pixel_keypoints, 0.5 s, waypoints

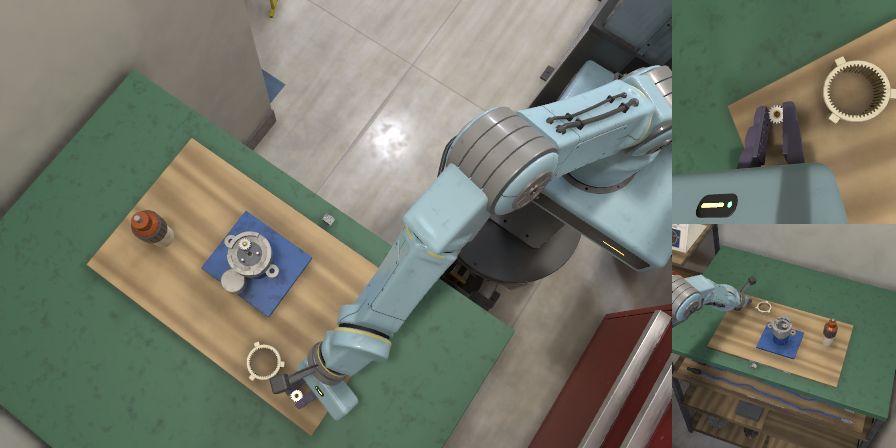R -69 278 902, -57 61 55, -62 -76 19, 16. Base. Camera 975, 0 -24 -97

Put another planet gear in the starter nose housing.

R475605420439677426430662423 B500500500
